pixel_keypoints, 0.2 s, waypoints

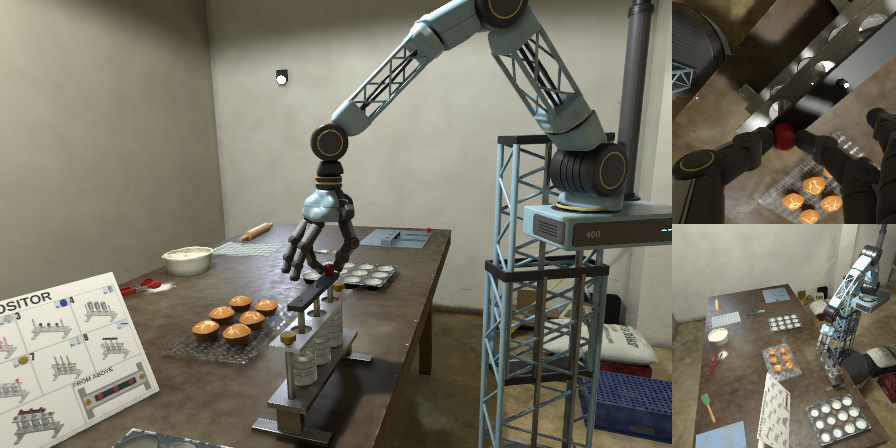R -16 93 1012, 0 98 19, -91 8 -41, 20, tips 0 -22 175, 30 94 176, 0 21 178, -30 94 176. Base. Camera 566, -3 -98 -20

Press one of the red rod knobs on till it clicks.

R492483500498557497487559503t500501500i500500500m500499500r500500500 B500500500
